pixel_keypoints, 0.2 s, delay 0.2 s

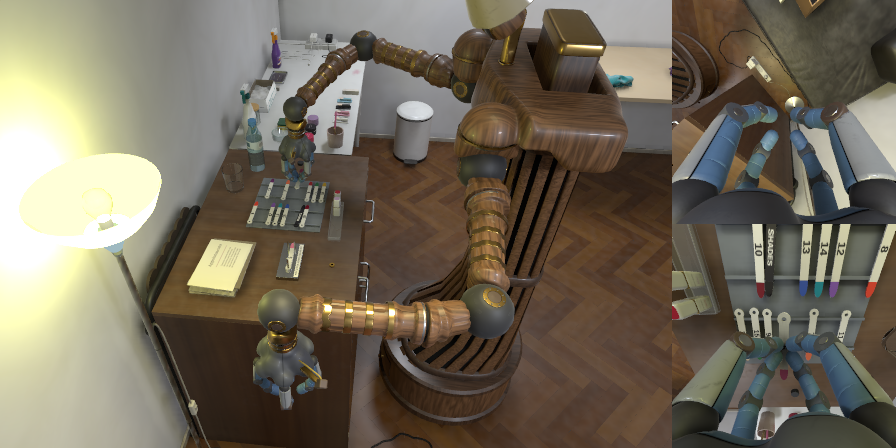R -139 -177 1875, 0 75 66, -63 -52 58, 11, tips 0 -15 177, 16 1 177, 1 16 177, -15 -1 177. L -108 375 1144, 0 74 67, 3 67 -74, 33, tips 0 26 179, 26 0 179, 0 -26 178, -27 0 179. Base. Camera 2062, 0 -74 -67

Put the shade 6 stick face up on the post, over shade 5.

R458403456462446460458442456t500503499i494499497m499495497r505502498 L449700500452762498453726503t500500500i500500500m500500500r500500500 B500500500
